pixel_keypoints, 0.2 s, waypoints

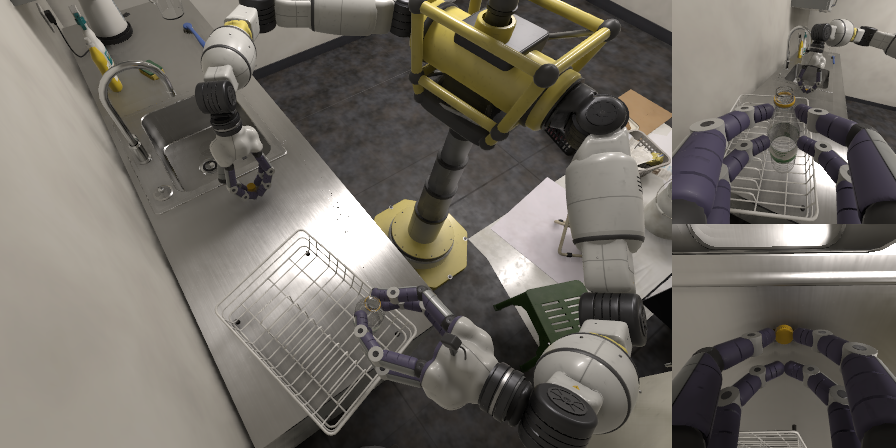R -280 -120 1228, 13 66 74, 83 -48 28, 26, tips 30 -25 234, 29 26 234, -29 12 229, -29 -12 229. L 82 184 740, -72 -33 61, 62 -71 34, 30, tips 30 28 234, 29 -28 234, -29 -36 234, -29 35 234. Camera 1024, 0 -52 -86

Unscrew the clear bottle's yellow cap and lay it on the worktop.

R406405502413449504421443500t500511496i500485495m500499499r500502499 L593689501546631498537652505t499489496i501516495m501513497r501487497
